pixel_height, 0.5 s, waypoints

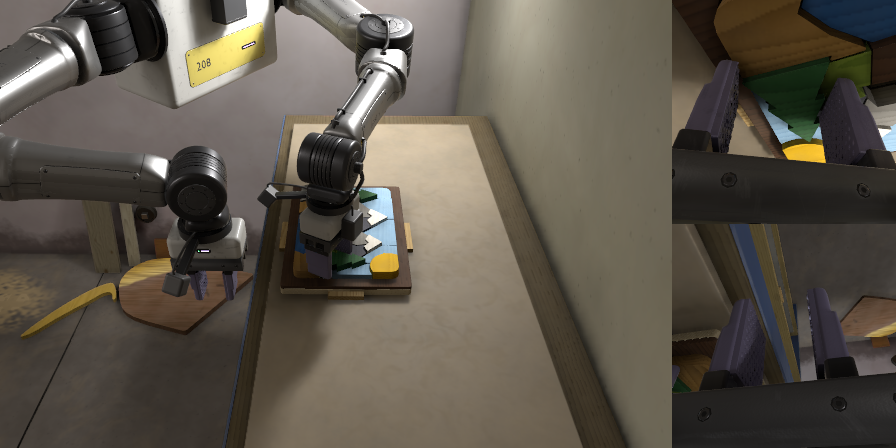R -172 569 599, 0 100 0, -100 0 1, 32. L -10 595 692, 0 100 0, 48 0 88, 57. Base. Camera 653, 0 61 79, 100 0 0

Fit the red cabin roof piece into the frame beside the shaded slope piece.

L329240082500498500512 B500500500
